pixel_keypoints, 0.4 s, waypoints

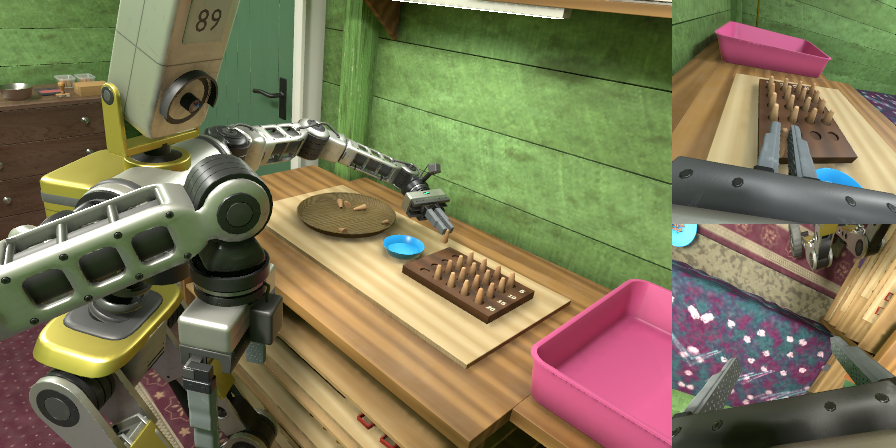R -102 166 523, -6 90 43, 23 -41 88, 110. L 268 10 1282, 40 66 -63, -89 13 -44, 11. Base. Camera 636, 6 -90 -43

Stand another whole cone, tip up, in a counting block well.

R395594500 L591478483616523479624519475
